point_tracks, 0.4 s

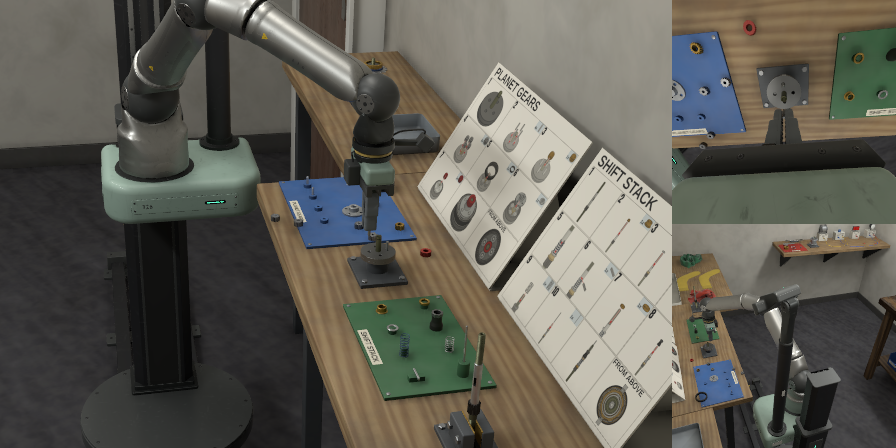R 57 -4 1716, -3 89 46, 23 45 -86, 3. Base. Camera 865, 3 -89 -45
0: (371.8, 155.9, 1.661)
1: (366.6, 217.6, 1.726)
2: (370.1, 223.8, 1.706)
base: (0.000, 0.000, 0.000)

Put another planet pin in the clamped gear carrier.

0: (371.9, 164.5, 1.668)
1: (367.2, 226.3, 1.731)
2: (370.3, 231.7, 1.713)
